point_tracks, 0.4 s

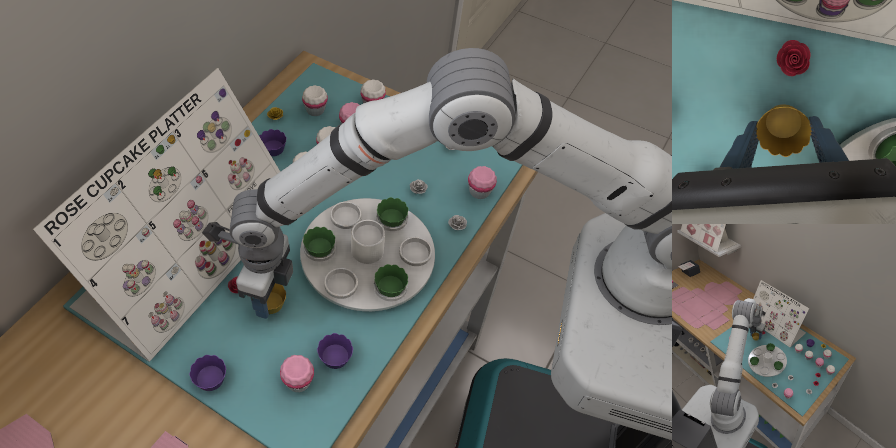R -116 125 1225, 1 59 81, 32 -76 56, 56. Camera 1096, -1 -60 -80
0: (261.4, 256.5, 1.128)
1: (259.9, 313.2, 1.203)
2: (276.3, 277.2, 1.246)

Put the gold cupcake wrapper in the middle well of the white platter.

0: (286.0, 221.7, 1.103)
1: (283.1, 281.1, 1.179)
2: (298.5, 246.8, 1.220)
